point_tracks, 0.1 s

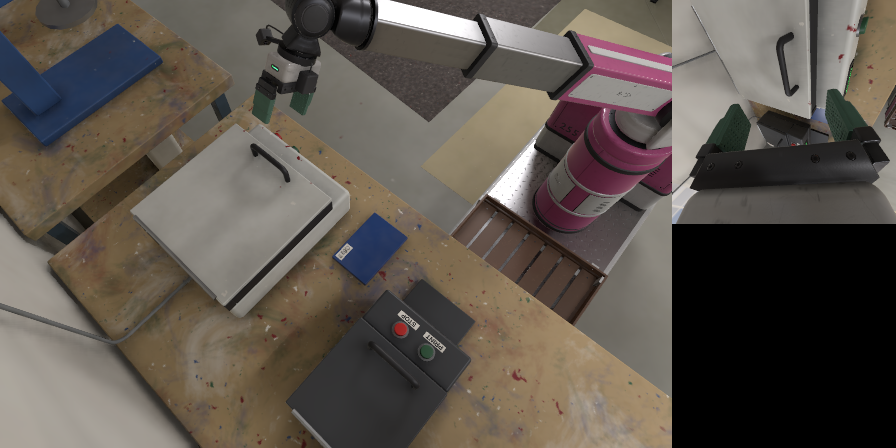R -105 -220 810, -33 73 60, 58 -34 74, 94. Camera 904, -5 -43 -90
0: (297.9, 46.8, 0.738)
1: (258.9, 112.4, 0.768)
2: (299.5, 104.1, 0.852)

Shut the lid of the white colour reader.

done
